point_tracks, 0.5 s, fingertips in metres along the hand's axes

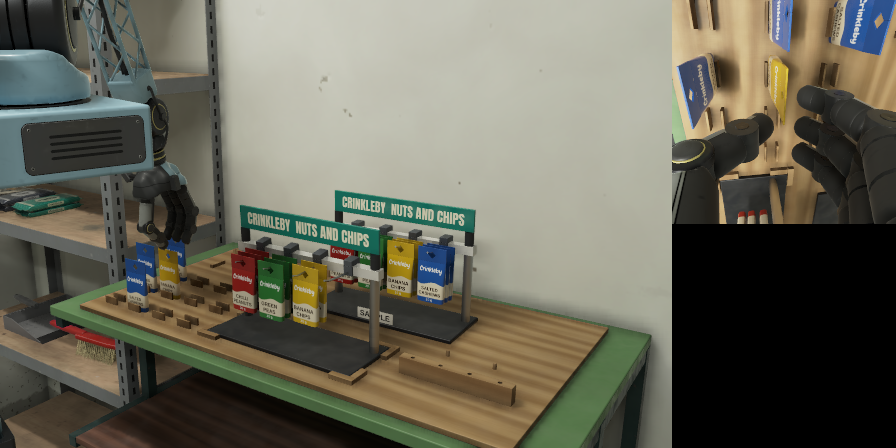R -377 27 1603, 11 91 40, 56 -39 74, 18, tips 0 -22 176, 30 20 178, 0 20 178, -30 20 178. Camera 614, 0 -96 -26
0: (157.3, 185.6, 1.555)
1: (162.0, 238.4, 1.589)
2: (174.4, 231.6, 1.617)
3 thumb: (0.000, -0.022, 0.176)
4 index: (0.030, 0.020, 0.178)
5 middle: (0.000, 0.020, 0.178)
6 ring: (-0.030, 0.020, 0.178)

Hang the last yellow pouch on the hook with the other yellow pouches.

0: (163.0, 196.7, 1.573)
1: (164.5, 249.5, 1.601)
2: (177.0, 243.7, 1.630)
6 ring: (-0.030, 0.019, 0.178)
